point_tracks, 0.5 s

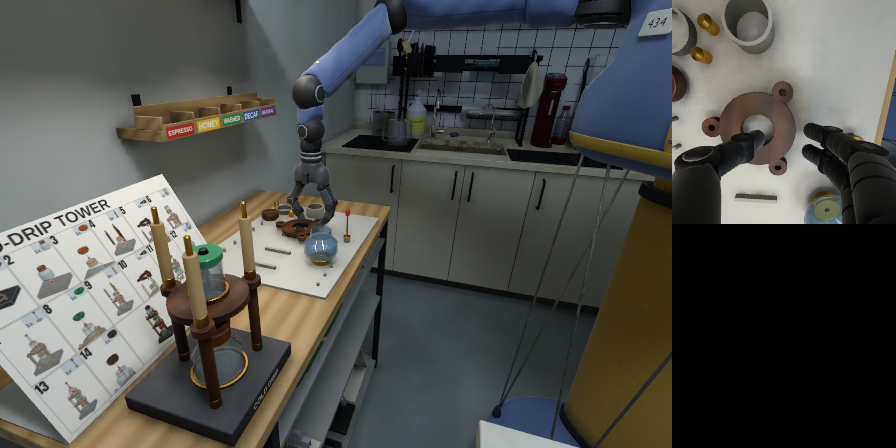R -72 -19 1098, -1 91 42, 94 15 -31, 48, tips 0 -36 177, 15 35 178, -15 35 178. Base. Camera 492, 1 -91 -40
0: (310.6, 178.9, 1.048)
1: (301.1, 215.0, 1.109)
2: (321.7, 218.3, 1.087)
3: (0.000, -0.036, 0.177)
4: (0.015, 0.035, 0.178)
5: (-0.015, 0.035, 0.178)
base: (0.000, 0.000, 0.000)

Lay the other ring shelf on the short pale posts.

0: (310.8, 188.9, 1.061)
1: (303.6, 224.5, 1.118)
2: (319.0, 227.2, 1.102)
3: (0.000, -0.027, 0.177)
4: (0.015, 0.025, 0.178)
5: (-0.015, 0.026, 0.178)
